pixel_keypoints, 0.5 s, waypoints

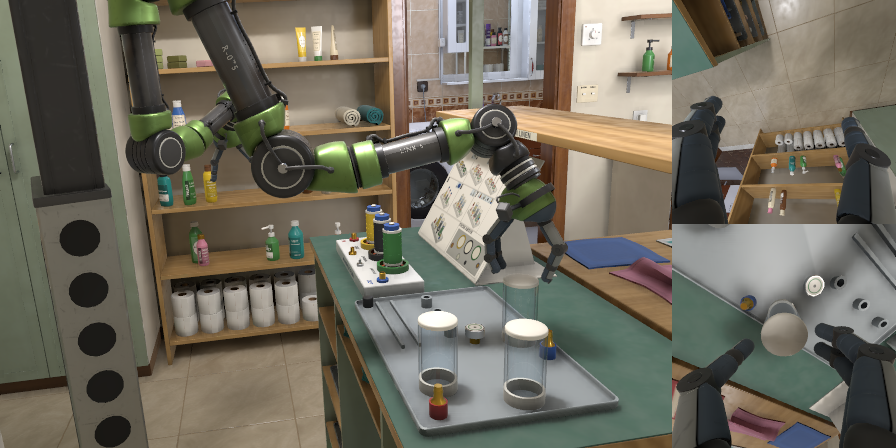R 313 74 998, 2 96 28, -77 -17 62, 67, tips 0 -42 145, 12 42 147, -12 41 146. L -283 -141 1705, 15 90 41, -97 7 21, 126, tips 0 75 145, 12 -74 147, -12 -74 147. Base. Camera 1345, -5 -96 -26

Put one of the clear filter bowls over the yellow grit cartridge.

R689483507710594505658576508t500500500i500499500m500500500 B500500500
